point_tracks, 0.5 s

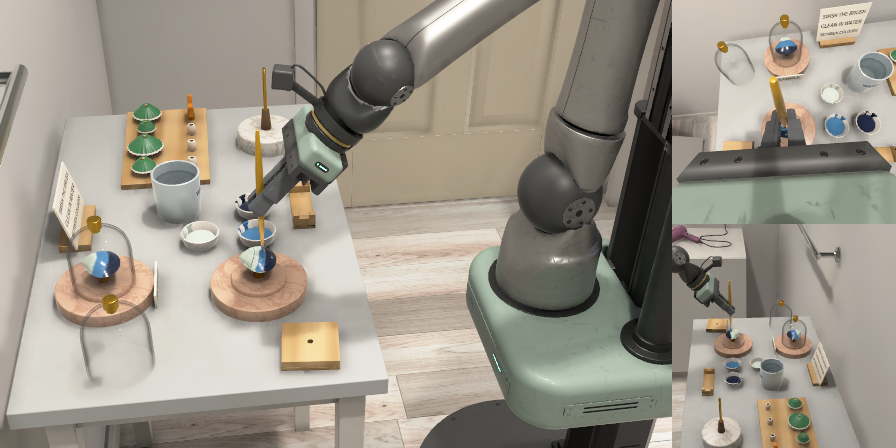R -94 -28 1137, -67 65 36, -12 -57 81, 8. Camera 777, 1 -82 -58
0: (323.6, 134.1, 1.094)
1: (259.4, 206.7, 1.125)
2: (258.3, 194.1, 1.148)

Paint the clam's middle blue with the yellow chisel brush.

0: (320.2, 128.3, 1.111)
1: (256.8, 197.8, 1.146)
2: (256.1, 189.1, 1.162)
